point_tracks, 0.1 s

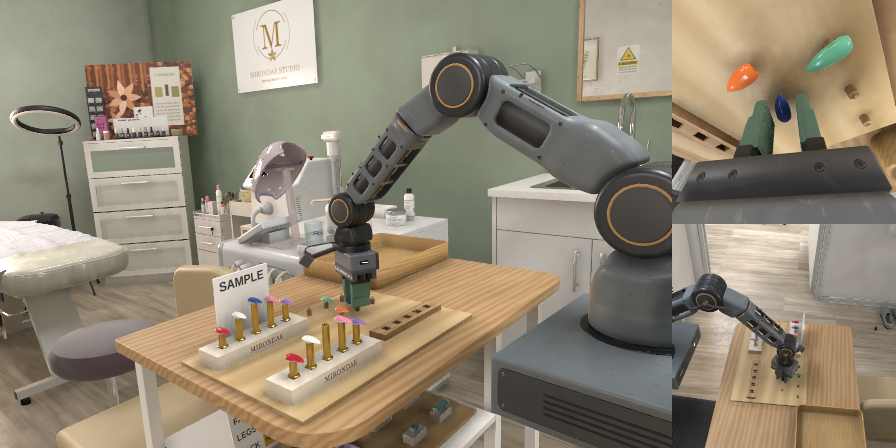R 43 153 1060, 6 98 18, -36 -15 92, 27. Base. Camera 391, -5 -98 -19
0: (352.5, 240.4, 1.039)
1: (360.3, 300.2, 1.039)
2: (351.4, 293.8, 1.082)
base: (0.000, 0.000, 0.000)

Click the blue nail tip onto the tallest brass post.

0: (352.5, 240.3, 1.038)
1: (357.7, 298.3, 1.051)
2: (353.9, 295.5, 1.070)
